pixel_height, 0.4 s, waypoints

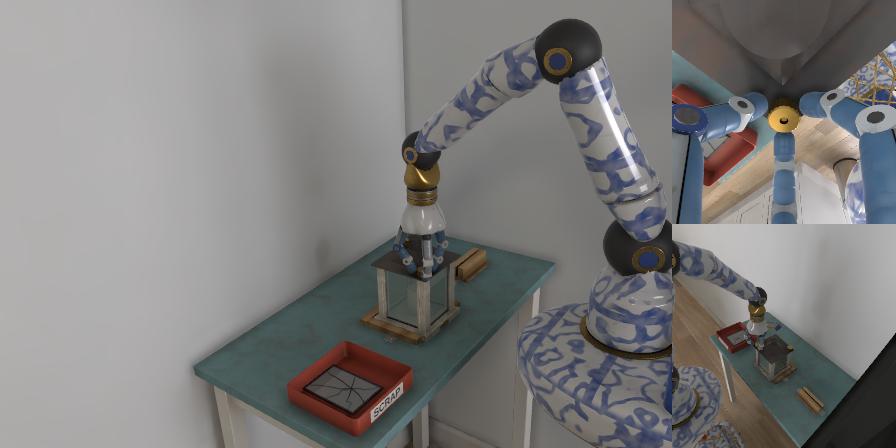R 134 607 1128, 0 100 0, 89 0 -45, 29, tips 0 -23 146, 20 11 146, -19 11 146. Base. Camera 773, -3 40 92, 100 7 0

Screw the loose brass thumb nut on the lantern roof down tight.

R422265173500396500501t500500500i500500500m500500500 B500500500
